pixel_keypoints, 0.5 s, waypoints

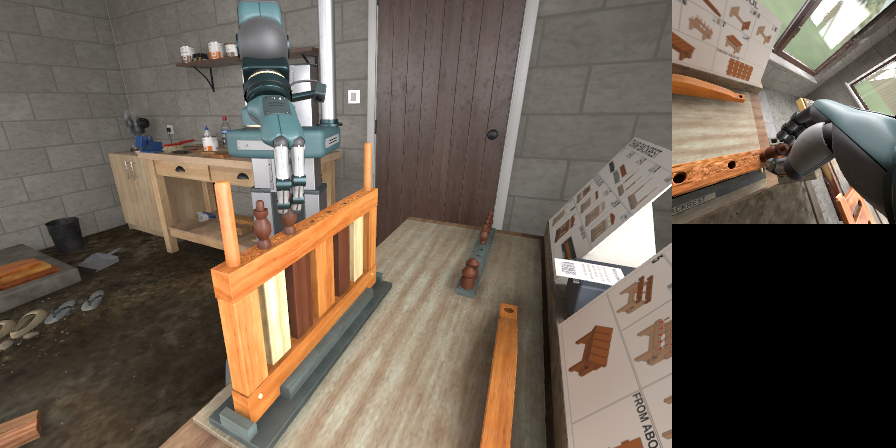R -65 -34 447, 0 95 31, 25 30 -92, 33, tips 15 22 124, 21 70 125, 4 71 126. Base. Camera 1199, -2 -94 -34

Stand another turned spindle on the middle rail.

R452280487455420484459429494t500504500i500500500m500498499
